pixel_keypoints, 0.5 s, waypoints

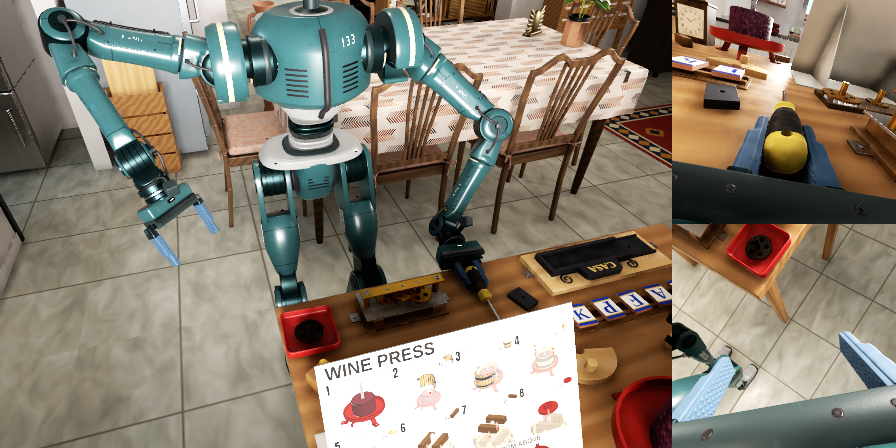R -305 42 993, 46 82 33, -48 55 -68, 110. L 341 141 1124, 21 63 -75, -98 13 -17, 33. Base. Camera 816, -1 -79 -61

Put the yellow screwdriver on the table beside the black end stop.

R326458500 L618536500626588499650582501 B500500500
